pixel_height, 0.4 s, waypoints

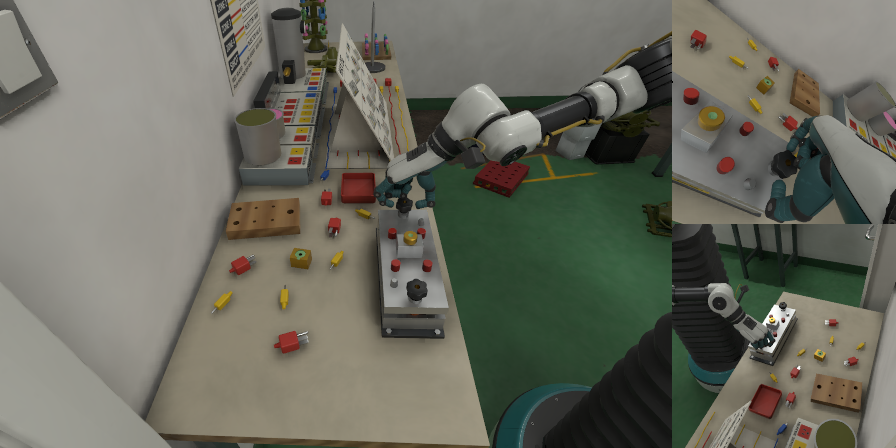R 119 463 559, 0 100 -1, -99 0 11, 25, tips 17 19 106, 16 74 108, 6 44 74, -10 41 65, -21 39 60. Base. Camera 550, -3 67 74, 100 4 0

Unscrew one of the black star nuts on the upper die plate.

R404208086501614500496t500505500i501495500m500500500r500499501l501500500 B500500500
